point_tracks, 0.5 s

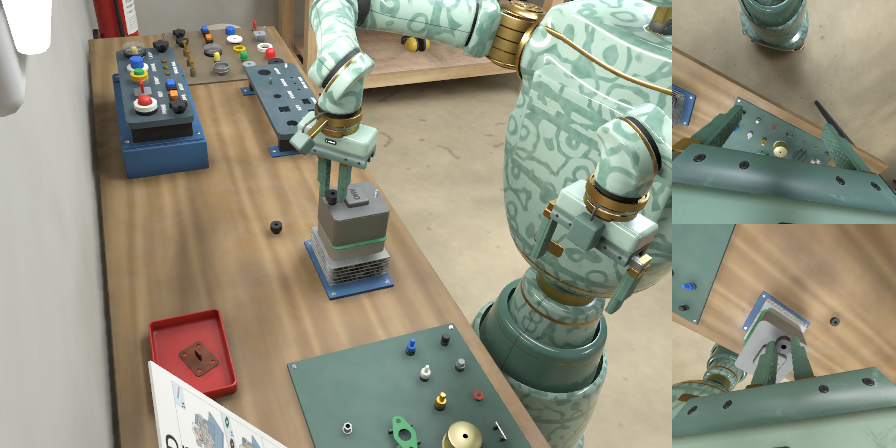R -4 -54 934, -6 75 66, -92 -30 26, 19. L 324 69 788, -7 76 65, 59 56 -58, 110. Base. Camera 740, 6 -76 -65
0: (336.8, 124.9, 0.855)
1: (343.6, 193.0, 0.929)
2: (321.1, 186.0, 0.939)
10: (608.3, 205.4, 0.709)
11: (617.2, 304.9, 0.750)
12: (536.7, 246.4, 0.825)
base: (0.000, 0.000, 0.000)

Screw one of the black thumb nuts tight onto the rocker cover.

0: (336.8, 126.1, 0.854)
1: (331.5, 194.3, 0.925)
2: (331.3, 186.6, 0.940)
10: (608.0, 206.0, 0.709)
11: (616.9, 305.5, 0.750)
12: (536.4, 246.9, 0.825)
